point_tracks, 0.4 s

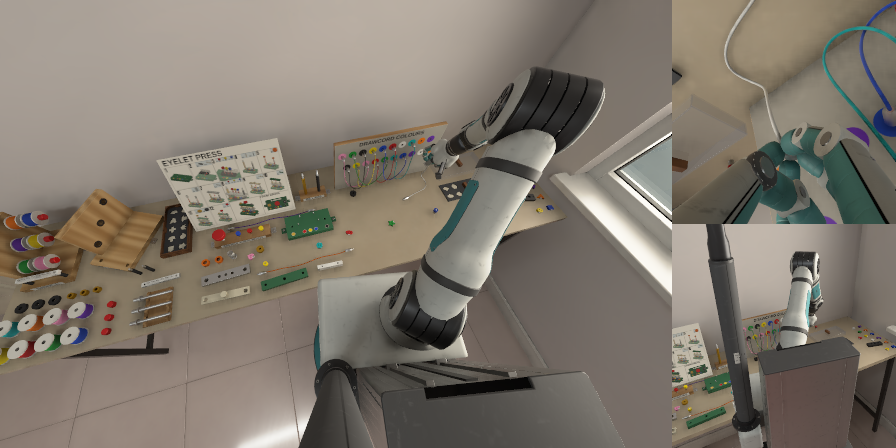R 389 -257 929, -12 4 99, -24 -97 1, 32, tips 0 28 100, 8 0 144, 10 17 146, -10 21 147, -8 -1 144. Base. Camera 837, 0 -48 -88
0: (446.7, 150.5, 0.810)
1: (430.3, 167.1, 0.929)
2: (427.3, 155.1, 0.929)
3: (0.000, 0.028, 0.100)
4: (0.008, 0.000, 0.144)
5: (0.010, 0.017, 0.146)
6: (-0.010, 0.021, 0.147)
7: (-0.008, -0.001, 0.144)
base: (0.000, 0.000, 0.000)

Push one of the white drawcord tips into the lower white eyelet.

0: (442.0, 149.1, 0.832)
1: (426.6, 165.4, 0.951)
2: (423.8, 153.8, 0.951)
3: (0.000, 0.028, 0.101)
4: (-0.008, 0.002, 0.134)
5: (0.009, 0.017, 0.146)
6: (-0.009, 0.020, 0.147)
7: (0.012, 0.000, 0.130)
